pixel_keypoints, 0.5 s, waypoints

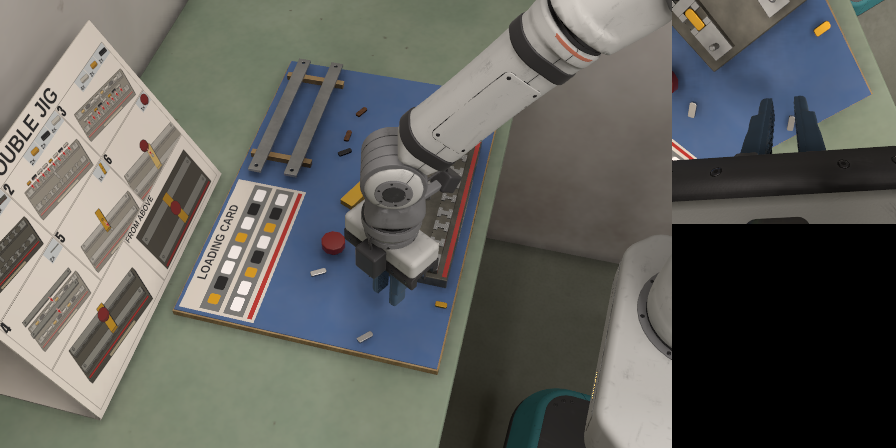R 67 81 1120, 2 63 78, 70 54 -46, 18. Camera 991, -3 -63 -77

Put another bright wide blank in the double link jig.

R528557492521626494535658491
